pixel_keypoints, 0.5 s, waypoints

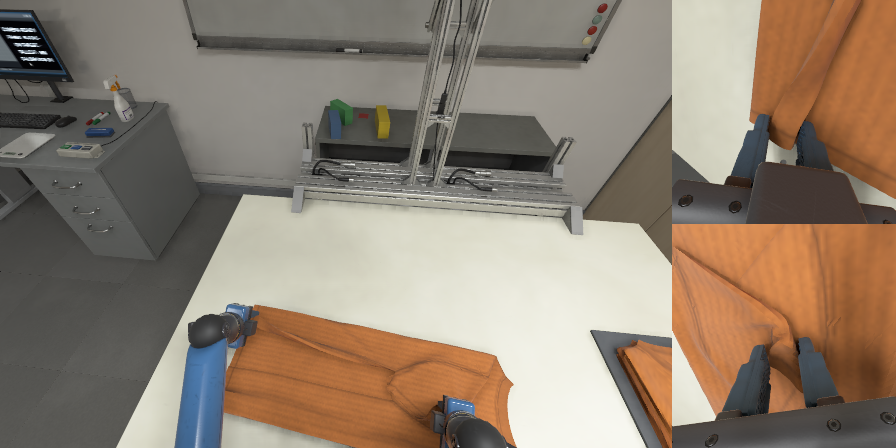R 238 420 685, 8 36 93, -19 92 -34, 30. L -230 262 848, 11 19 98, -16 97 -17, 30. Base. Head 0 45. Camera 815, 0 -71 -71

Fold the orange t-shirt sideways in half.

R622785518607762509606801499 L399635511413653499418625509 B500500500
